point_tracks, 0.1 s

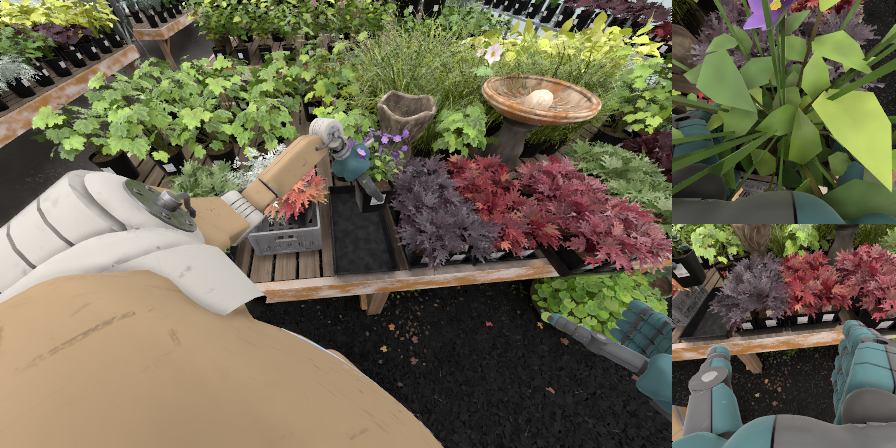R 607 230 517, -7 -37 93, 99 5 10, 156, tips 0 -96 181, 43 93 184, 14 93 184, -14 93 184, -43 93 184. L 123 -148 805, 57 38 73, 28 74 -61, 114, tips 0 71 181, 43 -68 184, 14 -68 184, -14 -69 184, -43 -68 184. Camera 1482, 0 -63 -78
0: (674.9, 374.7, 0.406)
1: (563.9, 322.7, 0.508)
2: (631.2, 322.9, 0.525)
3: (0.000, -0.096, 0.181)
4: (0.043, 0.093, 0.184)
5: (0.014, 0.093, 0.184)
6: (-0.014, 0.093, 0.184)
7: (-0.043, 0.093, 0.184)
10: (352.2, 162.5, 0.718)
11: (376.5, 194.2, 0.765)
12: (362.6, 170.7, 0.846)
13: (0.000, 0.071, 0.181)
14: (0.043, -0.068, 0.184)
15: (0.014, -0.068, 0.184)
16: (-0.014, -0.069, 0.184)
17: (-0.043, -0.068, 0.184)

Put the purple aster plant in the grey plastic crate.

0: (675.3, 375.0, 0.405)
1: (563.9, 322.7, 0.507)
2: (631.6, 323.1, 0.524)
10: (337.3, 168.4, 0.708)
11: (363.0, 196.6, 0.766)
12: (348.1, 176.0, 0.835)
13: (0.000, 0.051, 0.182)
14: (0.043, -0.060, 0.185)
15: (0.014, -0.060, 0.185)
16: (-0.014, -0.060, 0.185)
17: (-0.043, -0.060, 0.185)
